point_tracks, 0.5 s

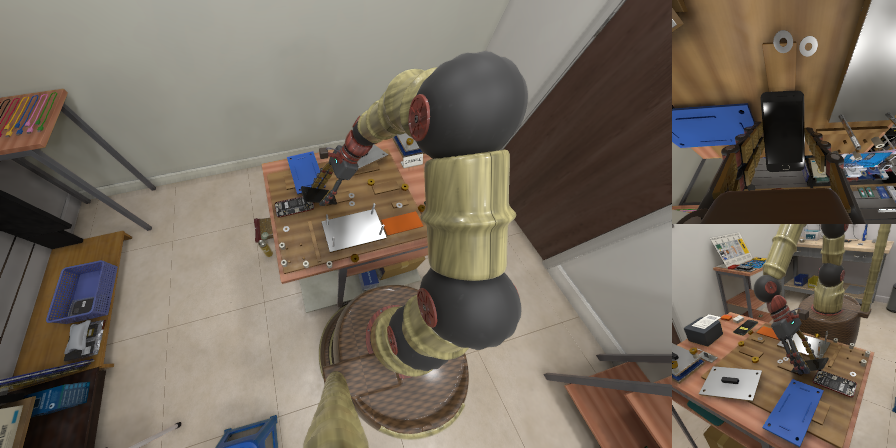R -51 -110 842, -50 53 69, 26 85 -46, 65. Camera 761, 0 -47 -88
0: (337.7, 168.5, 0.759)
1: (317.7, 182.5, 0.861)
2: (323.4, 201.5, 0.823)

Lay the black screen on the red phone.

0: (344.8, 167.8, 0.765)
1: (319.9, 181.3, 0.854)
2: (325.4, 199.1, 0.818)
